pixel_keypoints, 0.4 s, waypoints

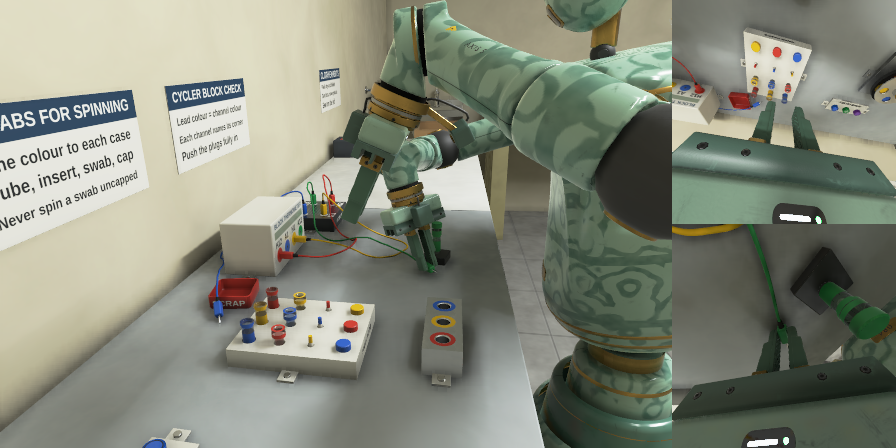R 175 74 918, 31 94 12, 88 -33 35, 12. L 24 -20 603, -35 86 38, -23 31 -92, 25. Base. Camera 397, -5 -95 -32

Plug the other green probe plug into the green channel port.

R563424467580516479587510481 L555342500 B500500500
